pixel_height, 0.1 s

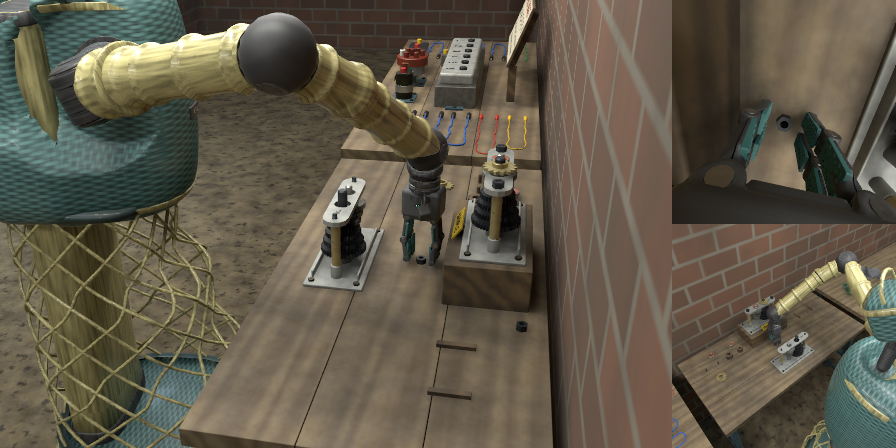R 162 757 1387, -1 100 1, -92 -1 38, 42. Base. Camera 784, -1 44 90, 100 3 0

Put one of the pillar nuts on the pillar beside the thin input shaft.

R421252022500500500500 B500500500
